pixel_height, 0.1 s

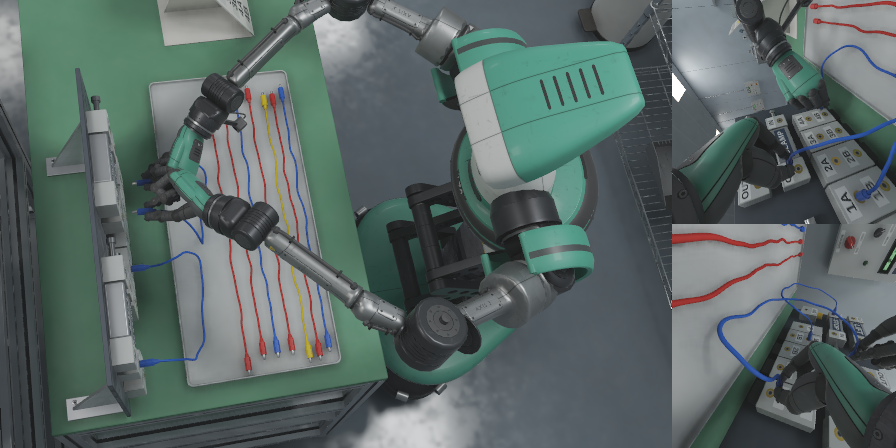R -157 1519 658, -83 53 -18, 21 0 -98, 0, tips 14 36 124, 16 57 126, 7 45 63, -10 43 56, -22 42 51. L -136 1391 553, -83 53 -18, 21 0 -98, 1, tips 13 -33 125, 17 -54 126, 7 -45 62, -10 -43 56, -22 -42 51. Base. Camera 1592, 12 93 36, 99 -13 0

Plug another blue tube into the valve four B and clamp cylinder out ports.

R148180072500500500499t501506499i501495499m500500500r500499501l500500500 L150207199500500500499t504488497i501509497m500500502r500500501l500500501 B500500500
